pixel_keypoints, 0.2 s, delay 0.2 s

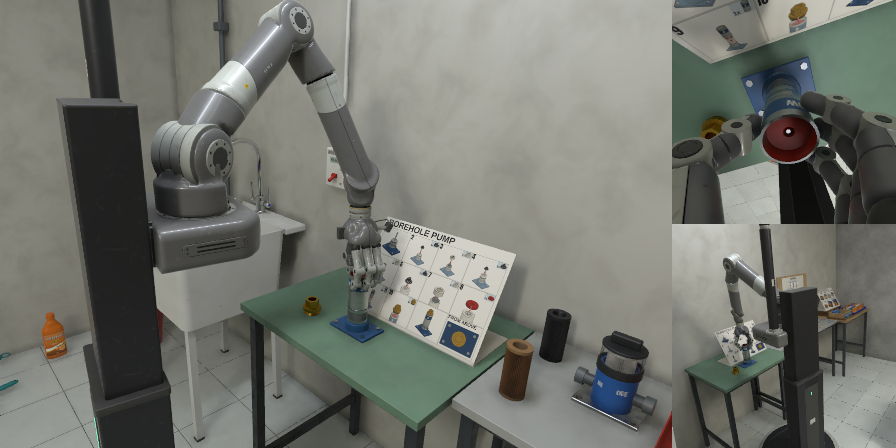R 63 150 1215, -1 97 24, 40 23 -89, 50, tips 0 -34 175, 30 25 176, 0 39 178, -30 26 177. Base. Camera 659, 4 -95 -30

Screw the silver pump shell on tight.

R527518500527577494518586506t500512497i500499500m500486498r500499500 B500500500
